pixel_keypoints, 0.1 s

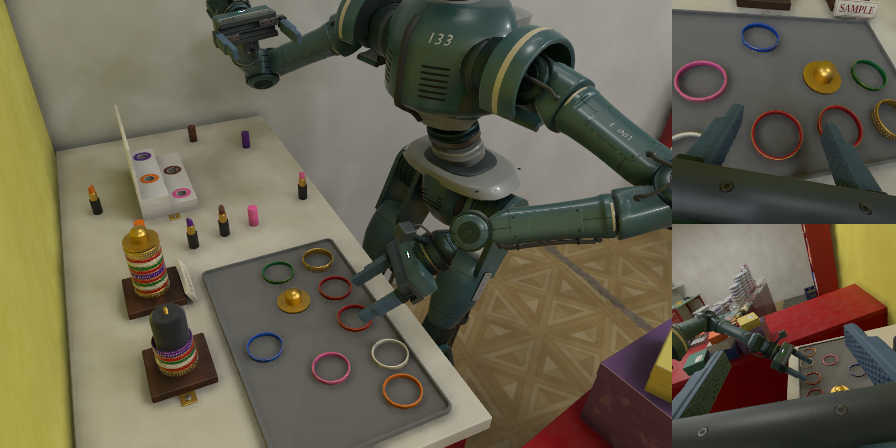R -124 -317 983, 48 57 -67, -88 34 -34, 110. L 45 121 932, -79 53 29, -9 -59 81, 75. Base. Camera 703, 0 -81 -59

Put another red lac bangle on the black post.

R405198500 L585552499522579499529637499
